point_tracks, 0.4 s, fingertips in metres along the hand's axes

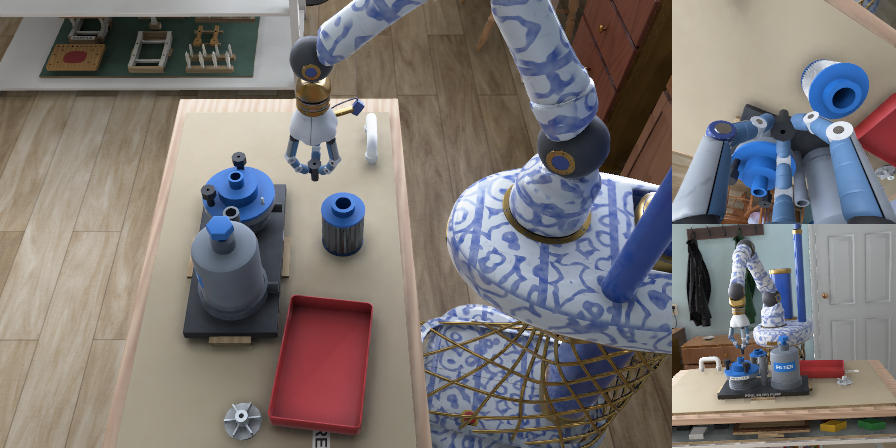R -42 -117 1242, -1 62 79, -9 78 -62, 22, tips 0 -20 146, 16 8 146, -17 9 146. Base. Camera 1874, 0 -62 -78
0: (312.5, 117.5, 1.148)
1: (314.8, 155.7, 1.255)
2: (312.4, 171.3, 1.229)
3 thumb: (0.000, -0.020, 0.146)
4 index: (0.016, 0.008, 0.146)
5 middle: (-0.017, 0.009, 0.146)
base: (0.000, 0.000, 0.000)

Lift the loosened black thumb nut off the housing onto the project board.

0: (343.9, 117.3, 1.183)
1: (348.5, 158.9, 1.283)
2: (337.8, 164.9, 1.273)
3 thumb: (0.000, -0.005, 0.139)
4 index: (-0.001, -0.003, 0.136)
5 middle: (0.000, -0.001, 0.137)
